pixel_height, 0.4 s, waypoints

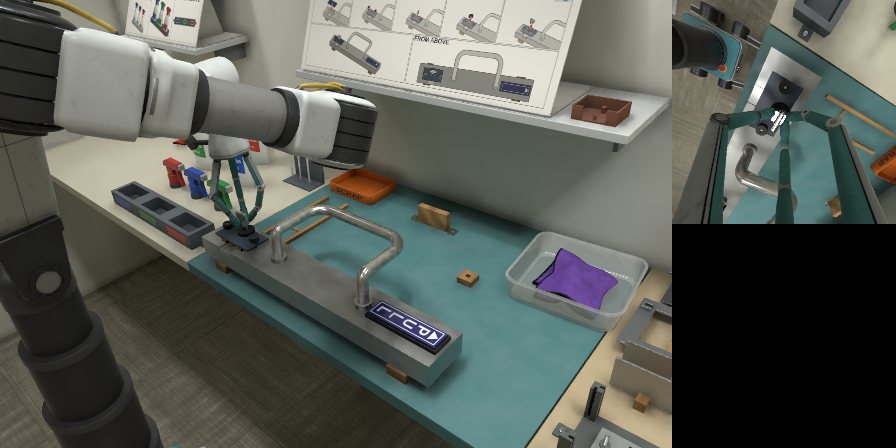R -237 561 971, 5 100 -4, 70 0 72, 11, tips 0 -21 201, 7 4 200, -5 5 200. Base. Camera 672, -4 52 85, 100 8 0

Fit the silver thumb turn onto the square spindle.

R247216110500500500489t500514496i493489495m507491496 B500500500
